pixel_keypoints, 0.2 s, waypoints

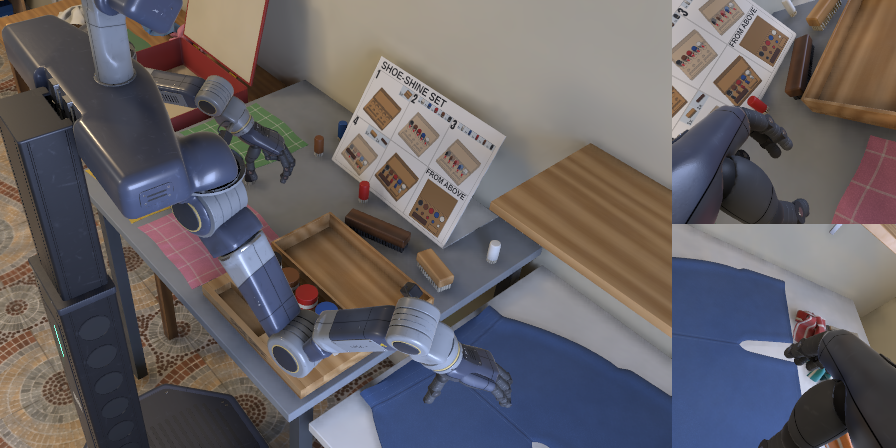R 211 279 1304, -4 74 67, 98 -10 16, 96, tips 15 -12 123, 21 106 124, 4 106 125, -13 107 122, -28 104 102. L -157 -113 1840, -3 74 67, -100 -1 -4, 52, tips 15 -14 124, 24 -80 126, 6 -80 125, -10 -40 66, -21 -39 59. Base. Camera 1290, 4 -74 -67

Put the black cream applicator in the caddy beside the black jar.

R637681500 L423346518411408517439408518t500500500m500500500r500500500l500500500 B500500500
